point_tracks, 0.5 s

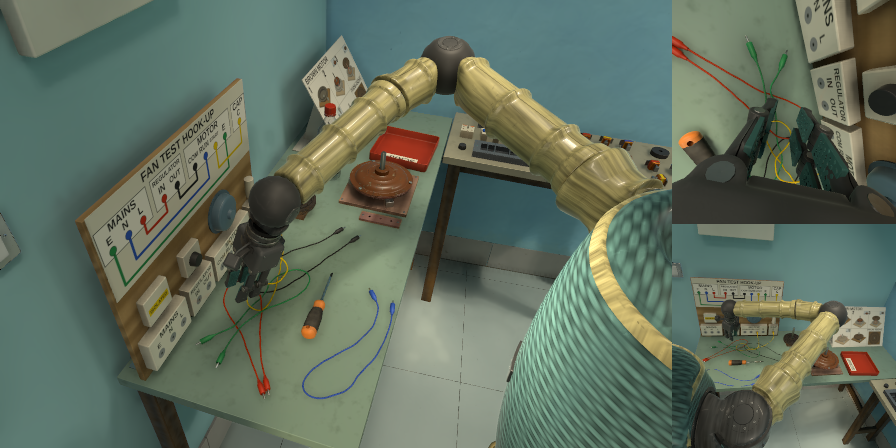R -182 119 979, -35 68 65, -59 -69 41, 28. Camera 835, 2 -76 -65
0: (257.6, 243.8, 0.901)
1: (249.0, 292.7, 0.969)
2: (236.5, 274.4, 0.989)

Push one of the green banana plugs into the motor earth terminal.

0: (247.8, 281.0, 0.843)
1: (240.9, 329.7, 0.913)
2: (220.7, 314.0, 0.921)
